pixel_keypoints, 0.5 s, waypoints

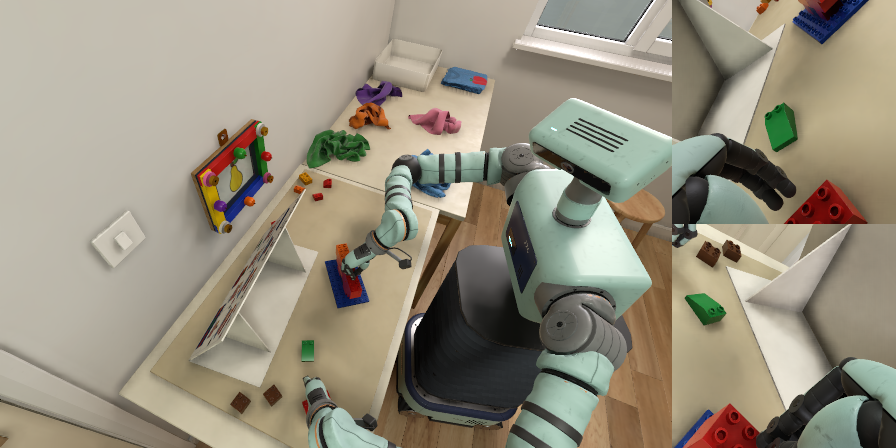R 47 138 877, -6 64 77, -97 13 -18, 0, tips 11 38 103, 18 40 105, 3 40 105. L -41 401 741, -6 64 76, 42 71 -57, 42, tips 13 -12 104, 18 -66 105, 3 -66 105. Base. Camera 868, 6 -65 -76

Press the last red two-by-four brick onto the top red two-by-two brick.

R507486570517528561491527563t501467501i500534500m500535500 L482744519484778524478751508t500488500i500512500m500511500 B500500500
